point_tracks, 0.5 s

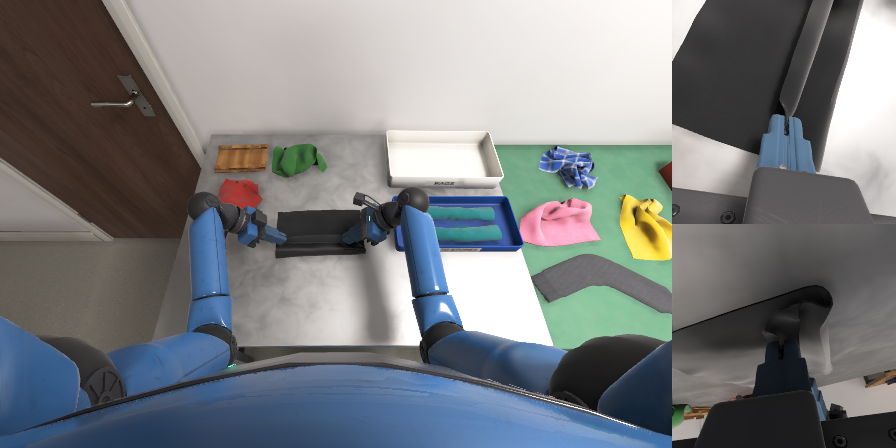R 36 39 849, -64 40 66, -7 82 -57, 2. L -158 41 847, 67 35 66, 21 75 -62, 2. Base. Head 0 60. Camera 785, 0 -50 -87
0: (379.1, 219.7, 0.770)
1: (348.0, 233.5, 0.855)
2: (347.6, 240.3, 0.842)
10: (242.1, 222.4, 0.769)
11: (279.5, 240.5, 0.841)
12: (278.7, 234.4, 0.854)
base: (0.000, 0.000, 0.000)
head: (-0.001, 1.050)

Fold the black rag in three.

0: (380.3, 220.0, 0.758)
1: (348.7, 233.8, 0.844)
2: (348.4, 239.9, 0.833)
10: (240.5, 222.8, 0.757)
11: (278.3, 240.4, 0.831)
12: (277.5, 234.4, 0.844)
